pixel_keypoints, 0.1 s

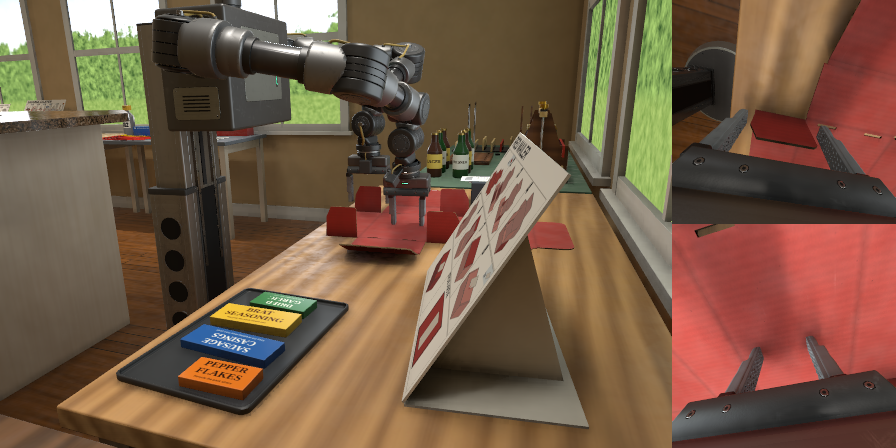R 183 -10 1275, 8 92 39, -95 -5 31, 61. L 94 -73 1414, 3 96 26, 95 6 -32, 97. Base. Camera 1146, -3 -96 -26

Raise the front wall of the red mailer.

R569433502584500503556497501 L536394496556458496517456496 B500500500
